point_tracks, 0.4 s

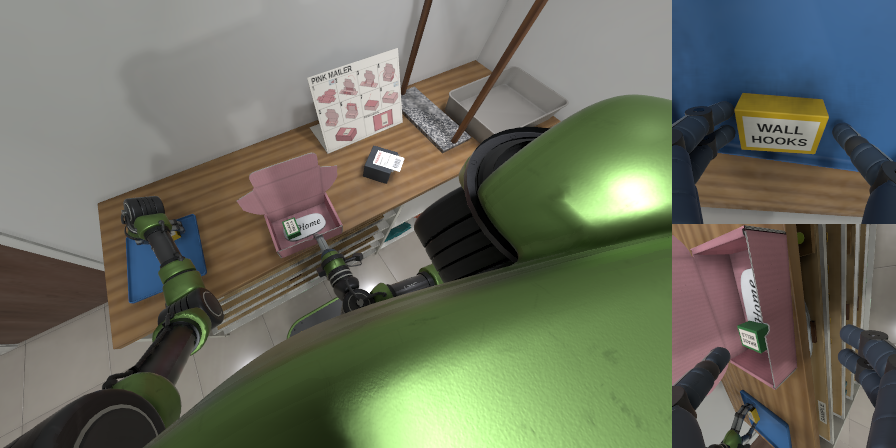R -42 90 702, -31 -18 93, 30 91 28, 97, tips 0 -58 145, 12 56 147, -12 56 147. L -629 42 830, -14 22 97, -86 46 -23, 87, tips 0 53 145, 12 -52 147, -12 -51 147. Base. Camera 1593, 0 -43 -90
0: (333.2, 265.5, 0.590)
1: (315.5, 235.0, 0.686)
2: (327.4, 267.8, 0.718)
3: (0.000, -0.058, 0.145)
4: (0.012, 0.056, 0.147)
5: (-0.012, 0.056, 0.147)
10: (142.8, 227.9, 0.714)
11: (150.0, 241.2, 0.818)
12: (179.8, 227.5, 0.842)
13: (0.000, 0.053, 0.145)
14: (0.012, -0.052, 0.147)
15: (-0.012, -0.051, 0.147)
base: (0.000, 0.000, 0.000)

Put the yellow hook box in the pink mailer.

0: (333.3, 265.5, 0.590)
1: (315.5, 234.9, 0.686)
2: (327.5, 268.0, 0.718)
4: (0.012, 0.057, 0.147)
5: (-0.012, 0.057, 0.146)
10: (142.8, 227.9, 0.714)
11: (151.7, 240.5, 0.819)
12: (178.2, 228.2, 0.841)
13: (0.000, 0.046, 0.145)
14: (0.012, -0.045, 0.147)
15: (-0.012, -0.045, 0.147)
